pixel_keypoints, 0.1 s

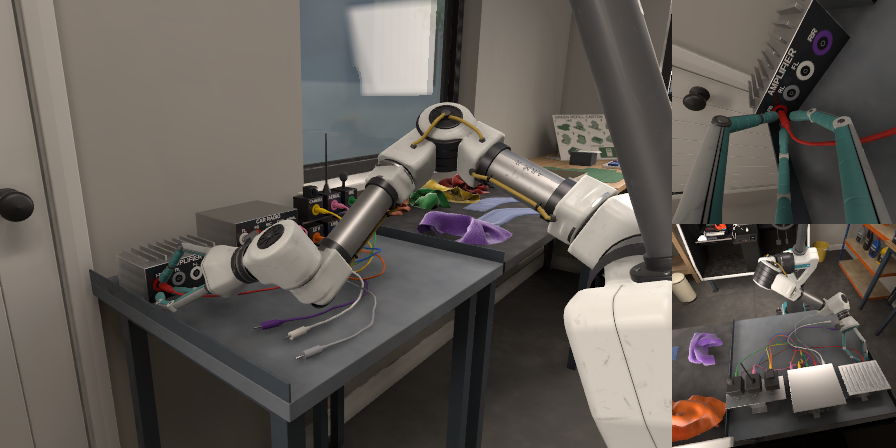R -303 116 824, -79 25 56, 30 95 -1, 21, tips 0 -17 200, 14 8 200, -15 8 199. Base. Camera 357, 0 -97 -26

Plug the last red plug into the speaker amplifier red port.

R379580489333581490340618490t500500500i501500500m500500500 B500500500
